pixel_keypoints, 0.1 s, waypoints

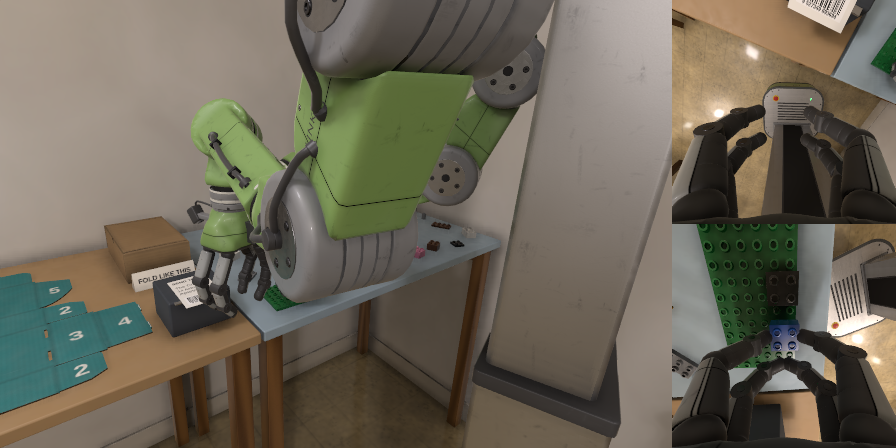R -97 141 876, -4 94 33, 57 29 -77, 25, tips 18 -19 146, 18 22 146, -18 5 146, -18 -5 146. L -156 115 626, -3 94 34, 53 -27 80, 42, tips 18 29 147, 18 -29 147, -18 -29 147, -18 29 147. Base. Camera 467, 3 -94 -34

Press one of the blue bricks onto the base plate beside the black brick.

R456518503453590496458598509t500526487i500460478m500464472r500536472 L397500501414596498387618504t500500500i500500500m500500500r500500500 B500500500
